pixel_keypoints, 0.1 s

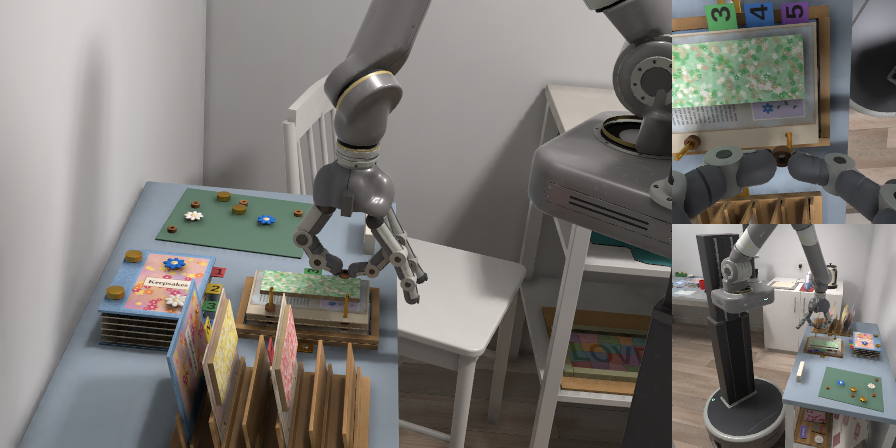R 14 70 1564, -8 89 45, 98 15 -12, 8, tips 0 -18 158, 30 104 173, 0 13 160, -30 100 173. Base. Camera 866, 7 -89 -45

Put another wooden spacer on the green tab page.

R521462494507573493520576494t500503498i500506495m500495498 B500500500
